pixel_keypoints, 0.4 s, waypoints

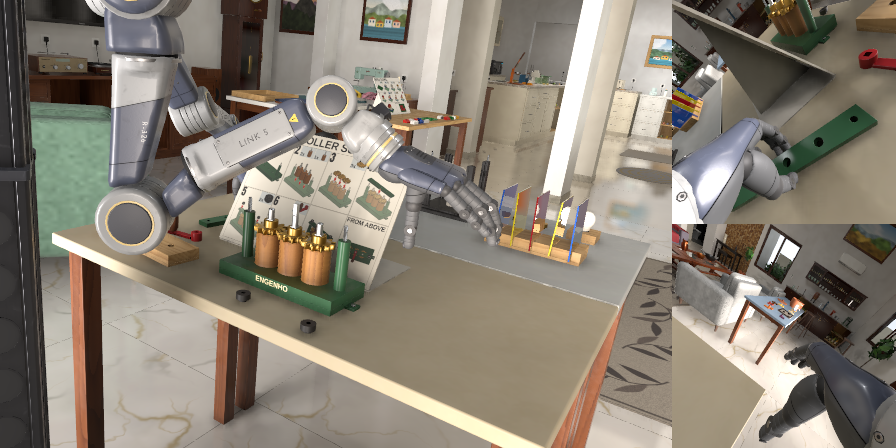R 155 17 789, 25 93 28, 90 -11 -42, 96, tips 15 -12 123, 21 106 124, 4 106 125, -13 107 122, -28 104 102. L -245 -29 1570, -10 95 30, -73 -27 62, 30, tips 15 -24 124, 24 -69 125, 7 -69 125, -10 -40 64, -21 -39 58. Base. Camera 479, 10 -95 -30

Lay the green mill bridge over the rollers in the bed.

R594390501t500500500i500500500r500500500 L411411496404474493412478500t504462484i498519494m498520491r500500497l501499497 B500500500
